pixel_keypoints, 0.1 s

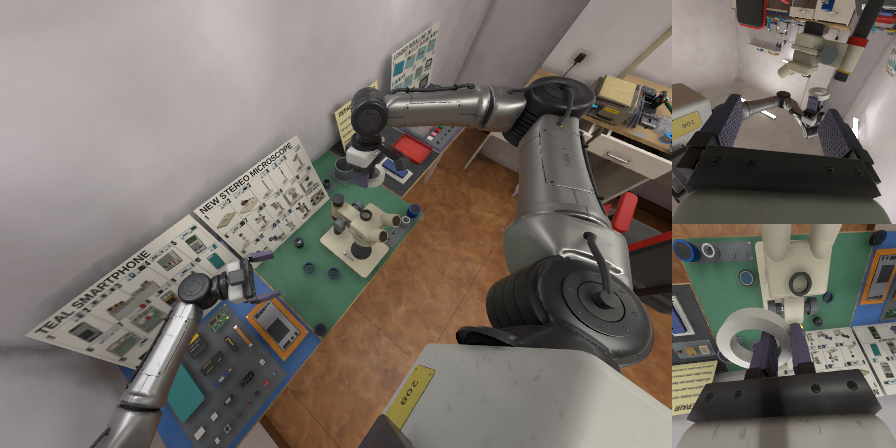R 73 -120 592, 4 63 78, -55 66 -51, 19. L -168 130 586, 95 -21 21, -28 -86 43, 94. Base. Camera 831, 0 -46 -89

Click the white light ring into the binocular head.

R515375424516436433515447434 L400596572439547563448605569 B500500500
